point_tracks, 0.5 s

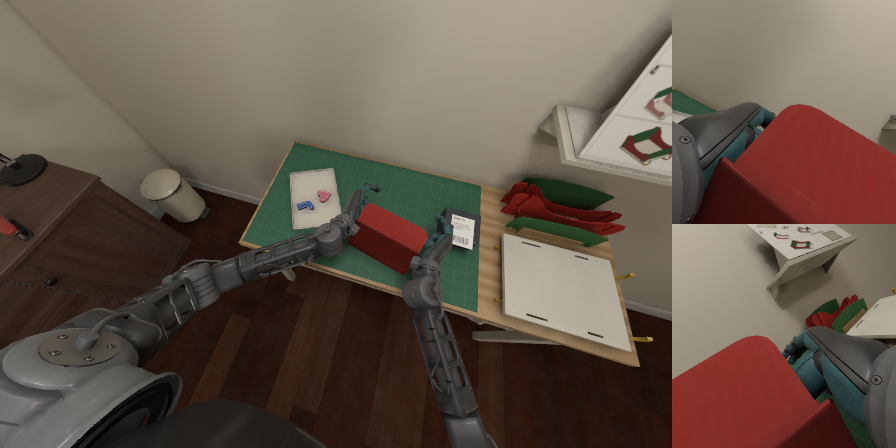R 274 1 686, -18 -65 74, 95 -32 -5, 72, tips 14 4 124, 23 90 126, 6 90 125, -10 40 66. L 142 -72 721, 90 -6 44, 19 95 -25, 70, tips 15 -4 124, 23 -90 126, 7 -90 125, -10 -40 66. Base. Camera 771, 0 -44 -90
0: (445.7, 252.6, 0.597)
1: (410.0, 228.0, 0.688)
2: (439.0, 218.5, 0.683)
3: (0.014, 0.004, 0.124)
4: (0.023, 0.090, 0.126)
5: (0.006, 0.090, 0.125)
6: (-0.010, 0.040, 0.066)
10: (346.6, 201.4, 0.668)
11: (382.6, 213.8, 0.710)
12: (375.8, 187.8, 0.732)
13: (0.015, -0.004, 0.124)
14: (0.023, -0.090, 0.126)
15: (0.007, -0.090, 0.125)
16: (-0.010, -0.040, 0.066)
base: (0.000, 0.000, 0.000)

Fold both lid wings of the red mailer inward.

0: (456.0, 263.6, 0.578)
1: (422.9, 235.4, 0.677)
2: (455.1, 229.0, 0.662)
3: (0.015, 0.003, 0.124)
6: (-0.010, 0.041, 0.066)
10: (334.2, 199.1, 0.665)
11: (369.8, 207.8, 0.720)
12: (360.1, 182.0, 0.737)
13: (0.015, -0.003, 0.124)
14: (0.023, -0.089, 0.125)
